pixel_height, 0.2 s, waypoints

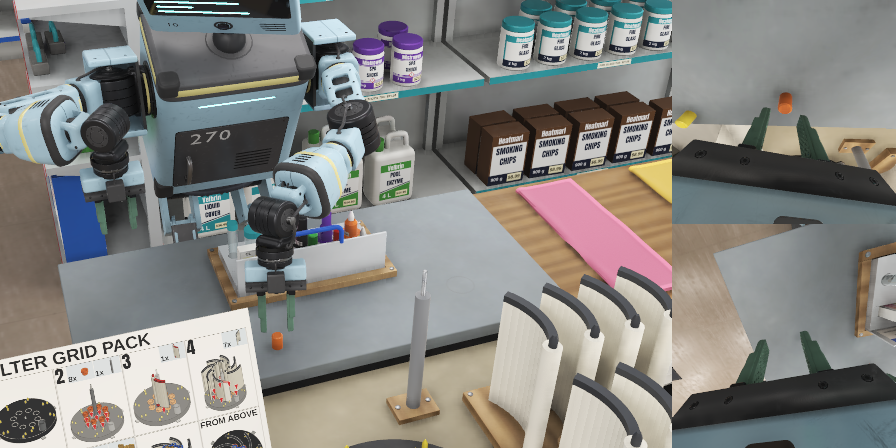R -401 966 1450, 0 100 0, 94 0 35, 45. L -89 1089 1304, 3 95 -30, 100 0 9, 39. Base. Camera 1142, 1 55 83, 100 -2 0

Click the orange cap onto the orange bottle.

L276327045
